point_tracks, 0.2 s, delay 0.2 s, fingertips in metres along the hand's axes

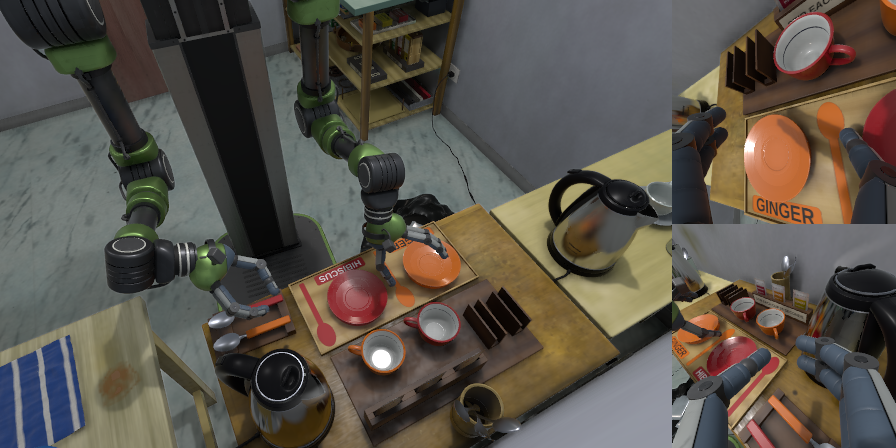R -130 138 737, 82 55 14, -40 74 -54, 26, tips 0 -22 146, 12 21 146, -12 21 146. L 177 93 892, 64 70 32, -77 54 35, 118, tips 0 68 145, 12 -67 147, -12 -67 147. Base. Camera 865, -3 -61 -80
0: (207.8, 263.0, 0.720)
1: (270.5, 287.7, 0.750)
2: (258.1, 308.7, 0.725)
3 thumb: (0.000, -0.022, 0.146)
4 index: (0.012, 0.021, 0.146)
5 middle: (-0.012, 0.021, 0.146)
10: (382.2, 227.2, 0.853)
11: (389.1, 280.1, 0.916)
12: (441.3, 249.0, 0.867)
13 thumb: (0.000, 0.068, 0.145)
14 index: (0.012, -0.067, 0.147)
15 middle: (-0.012, -0.067, 0.147)
base: (0.000, 0.000, 0.000)

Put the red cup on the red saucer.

0: (207.8, 262.8, 0.720)
1: (270.5, 287.4, 0.750)
2: (258.0, 308.7, 0.725)
3 thumb: (0.000, -0.022, 0.145)
10: (389.0, 237.0, 0.823)
11: (394.5, 294.8, 0.874)
12: (446.8, 256.6, 0.856)
14 index: (0.012, -0.068, 0.146)
15 middle: (-0.012, -0.068, 0.146)
